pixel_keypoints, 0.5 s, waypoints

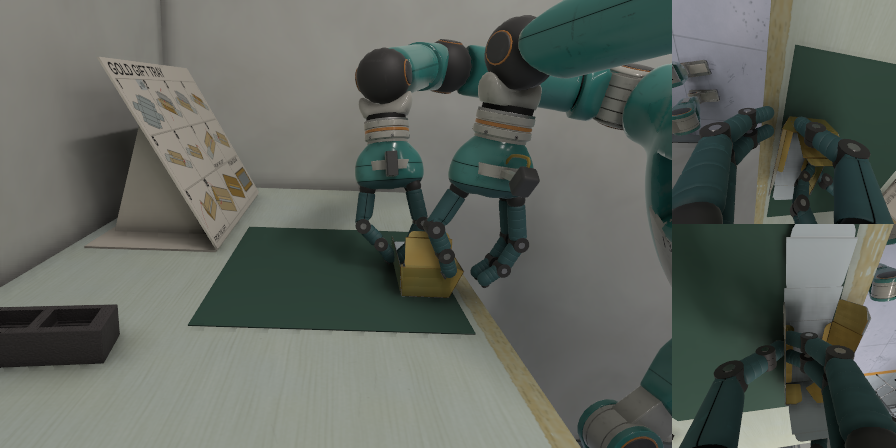R 78 38 698, 6 100 5, 100 -6 -1, 0, tips 0 -6 144, 12 7 146, -12 6 145. L 149 49 590, -17 95 27, -98 -14 -14, 22, tips 0 20 145, 12 -19 147, -12 -19 147. Base. Camera 234, 3 -97 -25

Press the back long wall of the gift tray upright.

R551412502547545502566543502t500521488i500483492m500484492 L643409508597556502627567499t500499500i500500500m500500500 B501500500
